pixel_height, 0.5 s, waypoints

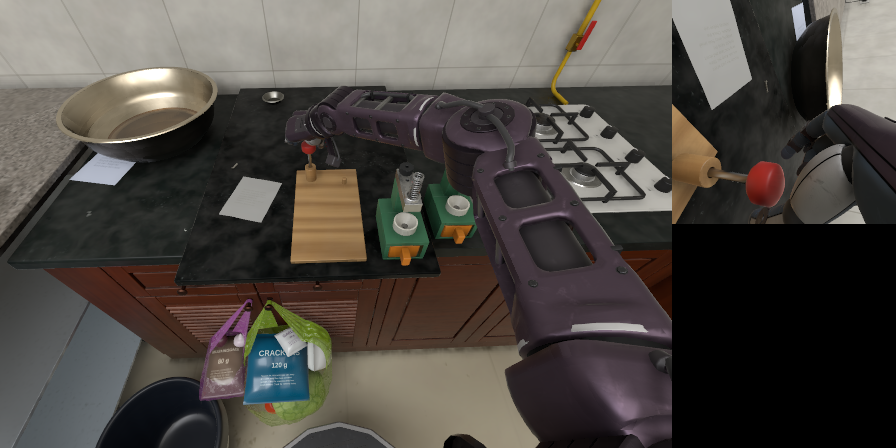R -68 420 593, 12 79 60, -98 1 18, 33, tips 13 8 105, 13 70 105, 5 37 62, -8 34 55, -18 33 50. Base. Head -11 50. Camera 542, 0 77 64, 100 0 0

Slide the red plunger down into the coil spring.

R306145114500500500500t500500500i500500500m500500499r500500500l500500500 B500500500
